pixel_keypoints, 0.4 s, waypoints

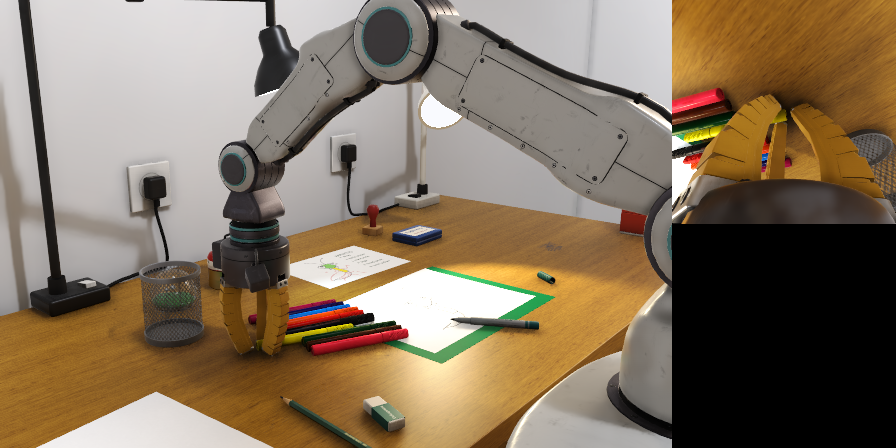R -102 163 921, 1 97 25, -92 11 -38, 17. Camera 393, -1 -97 -25

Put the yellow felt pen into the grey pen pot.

R415535493430661492409666495
